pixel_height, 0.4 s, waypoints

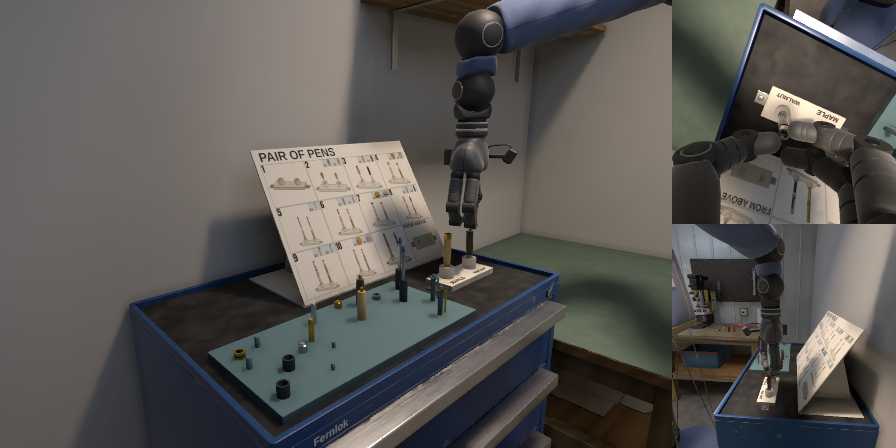R 262 210 843, 0 100 0, -47 0 -88, 3, tips 0 -15 159, 15 13 161, -15 7 158. Base. Camera 312, -1 23 97, 100 2 0

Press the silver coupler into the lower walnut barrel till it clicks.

R465225101500500500497t500504497i500493496m500500500 B500500500
